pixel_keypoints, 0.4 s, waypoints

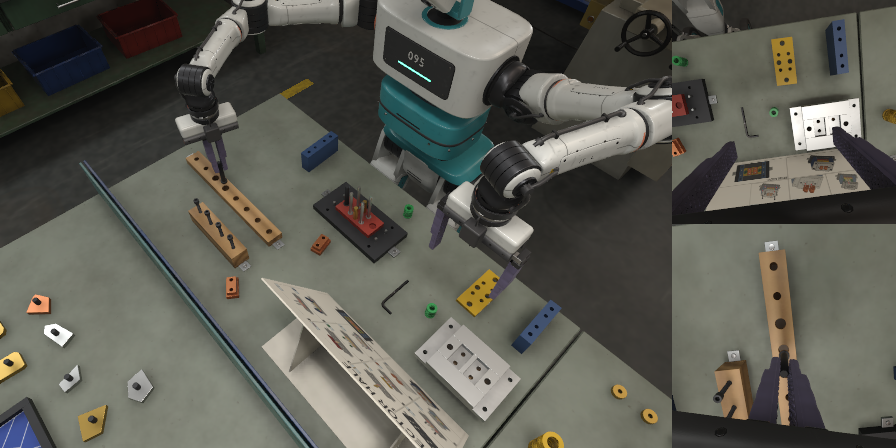R -296 -149 1169, -1 58 81, 89 -37 28, 11. L 234 75 833, -1 58 82, 67 61 -42, 128. Base. Camera 983, 1 -58 -82

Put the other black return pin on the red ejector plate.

R400353459404410464411406462 L646504499 B500500500
